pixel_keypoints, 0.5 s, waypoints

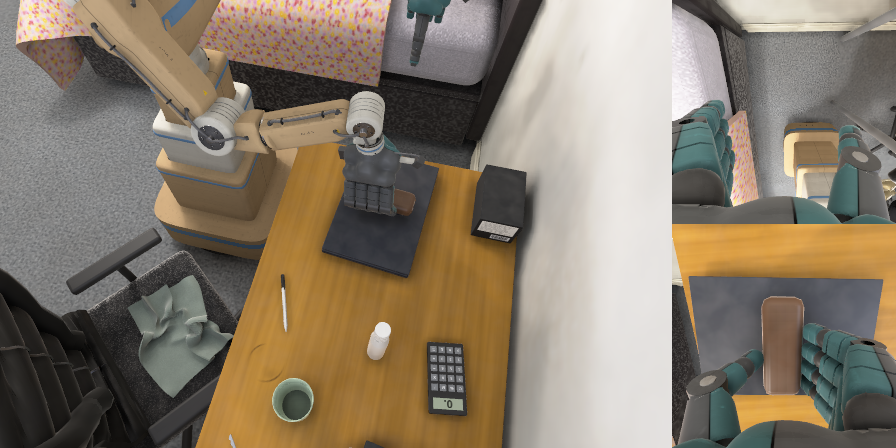R 104 -76 1139, 17 51 84, -32 84 -44, 54, tips 0 -43 180, 43 37 183, 14 37 183, -14 37 183, -43 37 183. L 248 -558 1370, 0 46 89, -24 86 -45, 156, tips 0 97 180, 43 -93 183, 14 -93 183, -14 -93 183, -43 -93 183. Camera 1055, 0 -46 -89

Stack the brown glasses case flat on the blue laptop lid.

R536409499544439497538469503t500517497i500491498m500491498r500491498l500491498 L590163500578248500587187500
